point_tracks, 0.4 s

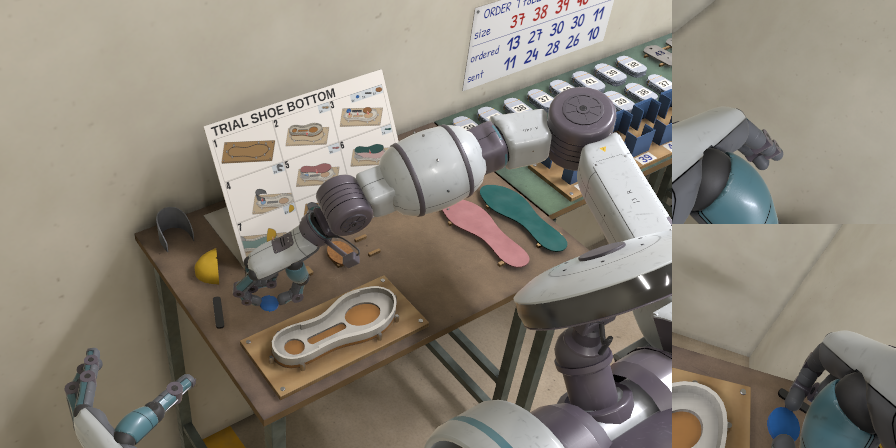R -126 147 1613, -15 74 66, -97 2 -24, 15, tips 24 33 133, 26 82 135, 9 55 81. L -283 213 1228, 26 -63 73, 97 20 -17, 119, tips 21 13 152, 30 -130 154, 6 -130 154. Base. Camera 1249, 3 -74 -67
0: (273.9, 255.8, 1.534)
1: (276.7, 301.0, 1.617)
2: (258.1, 301.8, 1.609)
3: (0.024, 0.033, 0.133)
4: (0.026, 0.082, 0.135)
5: (0.009, 0.055, 0.081)
10: (97.9, 441.3, 1.140)
11: (182.2, 383.8, 1.216)
12: (91.8, 361.5, 1.240)
13: (0.021, 0.013, 0.152)
14: (0.030, -0.130, 0.154)
15: (0.006, -0.130, 0.154)
base: (0.000, 0.000, 0.000)

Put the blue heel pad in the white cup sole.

0: (291.9, 276.9, 1.511)
1: (290.7, 324.1, 1.589)
2: (275.8, 328.7, 1.573)
3: (0.024, 0.036, 0.132)
4: (0.026, 0.079, 0.134)
10: (97.5, 441.0, 1.141)
11: (181.8, 383.6, 1.217)
12: (91.4, 361.3, 1.240)
